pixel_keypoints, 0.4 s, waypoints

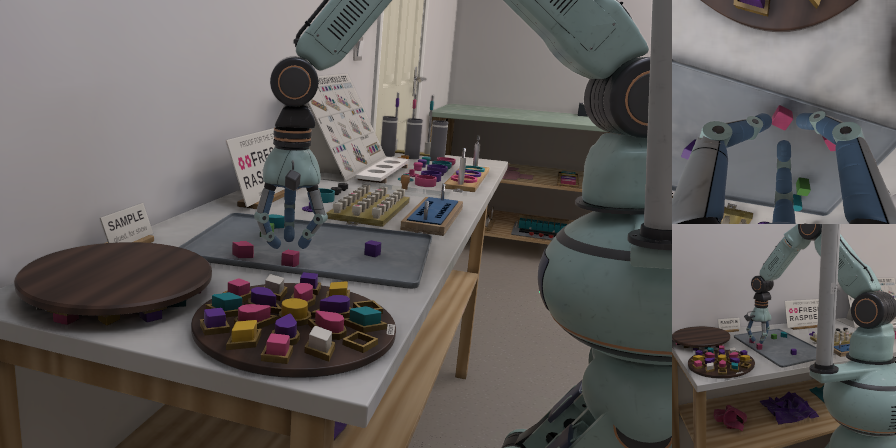R -76 22 1057, -5 96 27, -90 -16 40, 33, tips 0 -25 146, 21 12 147, -21 12 147. Base. Camera 365, 5 -96 -27

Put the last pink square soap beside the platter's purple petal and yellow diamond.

R455435507468546506438537508t500500500i500500500m500500500 B500500500
